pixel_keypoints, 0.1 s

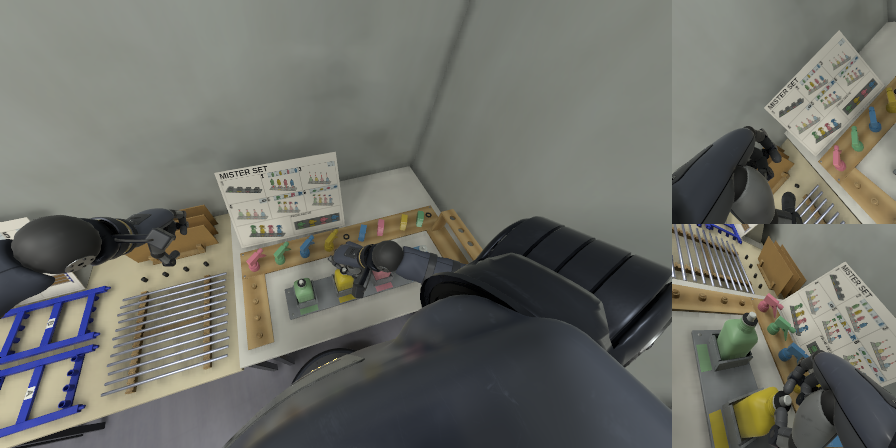R 25 145 737, 0 55 83, -84 -46 31, 10, tips 18 29 107, 18 63 108, 7 44 66, -10 42 59, -22 41 53. L -336 46 518, 0 55 83, 5 83 -55, 24, tips 16 -20 106, 17 -74 107, 6 -44 74, -10 -40 66, -21 -39 59. Base. Head -31 56. Camera 829, 0 -56 -83

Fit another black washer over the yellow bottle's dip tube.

R508538490513569489502560493t500496501i500504500m500500500r500499501l500500500 L310481500343542503348519496t500500500m500500500r500500500l500500499 B500500500
